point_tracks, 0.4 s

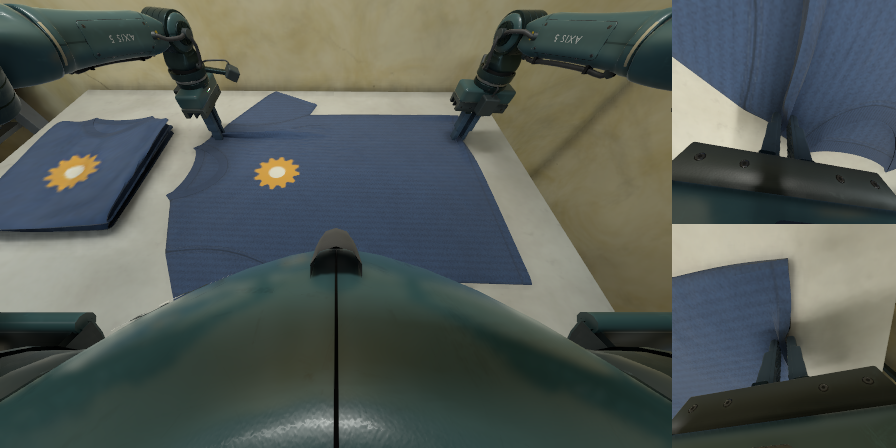R 318 -231 578, -6 54 84, 100 3 5, 10. L -304 -236 581, 0 54 84, 0 84 -54, 10. Base. Head 0 57. Camera 1175, 0 -54 -84
0: (487.3, 84.3, 0.477)
1: (452.3, 133.1, 0.578)
2: (463.7, 133.7, 0.579)
10: (193.3, 82.3, 0.480)
11: (216.0, 135.5, 0.573)
12: (219.3, 128.3, 0.589)
base: (0.000, 0.000, 0.000)
head: (0.001, 1.000)

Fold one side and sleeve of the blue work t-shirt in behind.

0: (483.6, 85.9, 0.481)
1: (451.9, 134.5, 0.581)
2: (459.5, 134.8, 0.582)
10: (193.9, 83.8, 0.482)
11: (217.1, 135.3, 0.578)
12: (219.3, 130.5, 0.589)
